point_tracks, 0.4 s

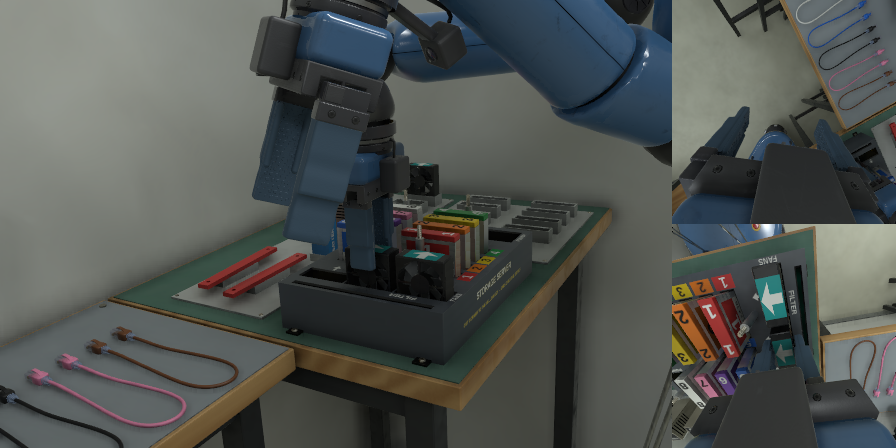R 41 34 772, 7 95 29, -55 28 -79, 30. L -31 -15 455, -26 95 19, -29 -26 92, 94. Base. Camera 352, -7 -95 -29
0: (365.0, 149.7, 0.736)
1: (381.4, 245.3, 0.791)
2: (359.5, 259.0, 0.752)
10: (334.6, 25.2, 0.432)
11: (271.8, 184.1, 0.507)
12: (310.5, 223.6, 0.403)
base: (0.000, 0.000, 0.000)

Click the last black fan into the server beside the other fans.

0: (366.6, 91.8, 0.738)
1: (383.9, 191.6, 0.791)
2: (357.9, 201.6, 0.755)
10: (334.7, 25.5, 0.432)
11: (271.9, 184.4, 0.507)
12: (310.6, 223.9, 0.403)
